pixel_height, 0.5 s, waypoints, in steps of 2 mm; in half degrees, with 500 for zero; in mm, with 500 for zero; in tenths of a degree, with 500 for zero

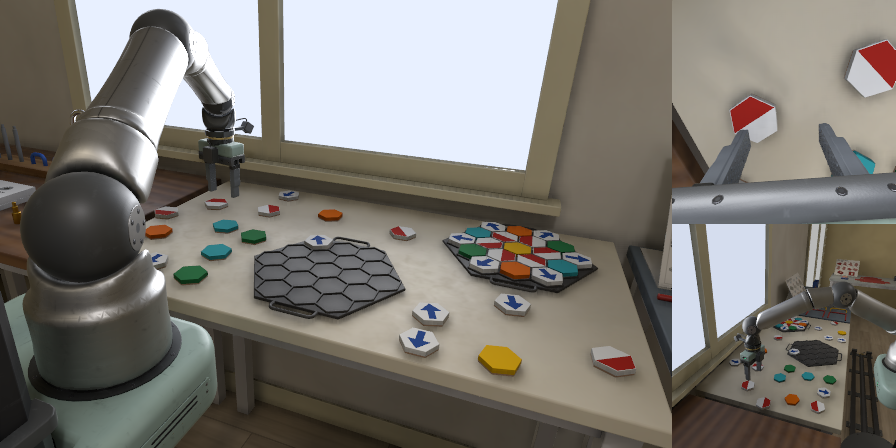R -270 399 1146, 0 100 -1, 84 -1 -55, 68. Base. Camera 1295, 1 39 92, 100 -3 0

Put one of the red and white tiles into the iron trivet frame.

R214188444501502500500
